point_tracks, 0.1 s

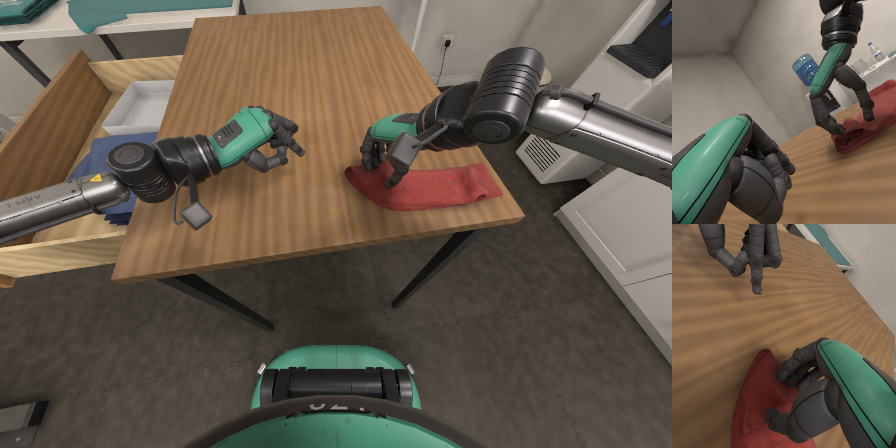R 81 -93 428, -2 48 88, -58 -72 38, 35, tips 15 22 124, 21 72 125, 4 71 125, -12 72 121, -28 74 109. L -68 -128 417, 58 1 81, -57 72 40, 0, tips 21 -44 81, 17 -48 125, 6 -44 74, -10 -40 66, -22 -39 60. Base. Head 0 46. Camera 1185, 0 -51 -86
0: (395.5, 113.7, 0.323)
1: (389.3, 182.0, 0.418)
2: (369.9, 162.8, 0.439)
3: (0.015, 0.022, 0.124)
4: (0.021, 0.072, 0.125)
5: (0.004, 0.071, 0.125)
6: (-0.012, 0.072, 0.121)
7: (-0.028, 0.074, 0.109)
10: (233.3, 128.1, 0.320)
11: (293.7, 155.4, 0.421)
12: (299.3, 145.9, 0.413)
13: (0.021, -0.044, 0.081)
14: (0.017, -0.048, 0.125)
15: (0.006, -0.044, 0.074)
16: (-0.010, -0.040, 0.066)
17: (-0.022, -0.039, 0.060)
base: (0.000, 0.000, 0.000)
head: (0.001, 0.801)

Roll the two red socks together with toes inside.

0: (395.7, 116.4, 0.326)
1: (389.0, 183.2, 0.421)
2: (370.6, 164.9, 0.441)
3: (0.015, 0.024, 0.124)
4: (0.021, 0.069, 0.125)
5: (0.004, 0.069, 0.125)
6: (-0.012, 0.070, 0.121)
7: (-0.028, 0.072, 0.109)
10: (233.5, 127.9, 0.320)
11: (293.8, 155.3, 0.422)
12: (299.5, 145.8, 0.414)
14: (0.018, -0.048, 0.125)
15: (0.006, -0.043, 0.075)
16: (-0.010, -0.040, 0.067)
17: (-0.022, -0.038, 0.060)
head: (0.001, 0.799)
